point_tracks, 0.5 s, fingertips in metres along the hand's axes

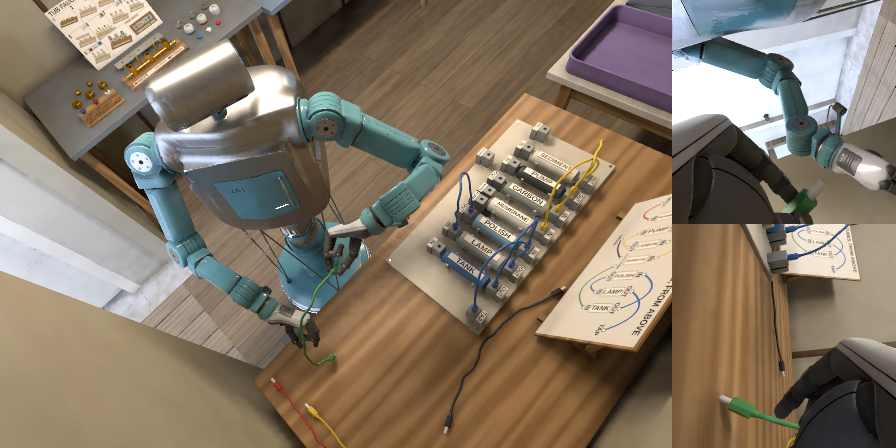R -78 331 1072, 32 89 34, 91 -18 -38, 17, tips 15 24 124, 15 70 125, 6 43 74. L -3 104 912, -27 95 18, 87 32 -37, 3, tips 16 -33 124, 16 -58 125, 6 -45 63. Base. Camera 1147, -20 -46 -87
0: (291.2, 307.4, 1.032)
1: (300.7, 343.1, 1.079)
2: (312.7, 342.2, 1.065)
3 thumb: (0.015, 0.024, 0.124)
4 index: (0.015, 0.070, 0.125)
5 middle: (0.006, 0.043, 0.074)
10: (348.0, 218.7, 0.891)
11: (338.2, 269.0, 0.908)
12: (329.6, 265.4, 0.916)
13 thumb: (0.016, -0.033, 0.124)
14 index: (0.016, -0.058, 0.125)
15 middle: (0.006, -0.045, 0.063)
base: (0.000, 0.000, 0.000)

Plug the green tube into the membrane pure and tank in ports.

0: (310.1, 313.1, 1.046)
1: (319.2, 348.5, 1.092)
2: (331.1, 347.8, 1.077)
3 thumb: (0.016, 0.023, 0.125)
4 index: (0.015, 0.069, 0.125)
5 middle: (0.006, 0.043, 0.075)
10: (348.0, 218.8, 0.891)
11: (337.6, 268.7, 0.908)
12: (330.2, 265.7, 0.916)
13 thumb: (0.018, -0.049, 0.119)
14 index: (0.019, -0.043, 0.120)
